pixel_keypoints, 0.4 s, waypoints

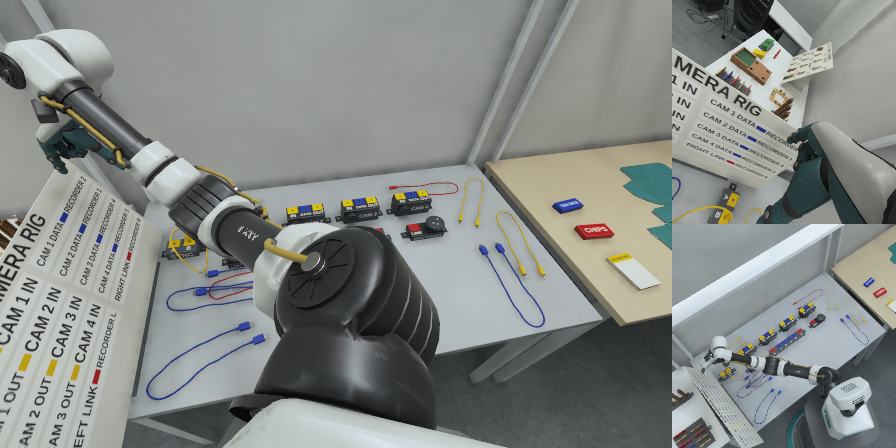R -496 -116 597, 3 61 79, -100 8 -3, 72, tips 15 -13 123, 15 106 124, 6 44 75, -10 40 66, -22 39 60. Base. Head -78 48. Camera 1513, 1 -66 -75

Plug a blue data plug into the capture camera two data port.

R207334497280411498231416498t500501500i500500500m500500500r500500500l500500500 B495483500
